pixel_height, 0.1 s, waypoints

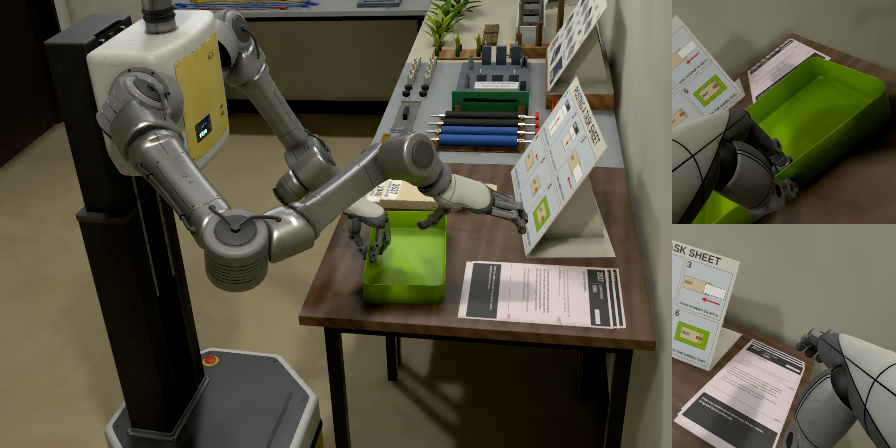R 199 796 1360, 4 94 34, 99 0 -13, 104, tips 6 -39 115, 25 142 112, 7 143 112, -12 143 108. L 5 971 1562, 1 100 0, -98 1 19, 0, tips 17 -43 134, 25 -56 136, 5 -56 134, -12 -55 131. Base. Camera 1000, -4 49 87, 100 7 0

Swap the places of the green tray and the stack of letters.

R470225204500500500500t500500500i500500500m500500500r500500500 L368248043500501501501t503465481i495521490m500508496r500505498 B500500500
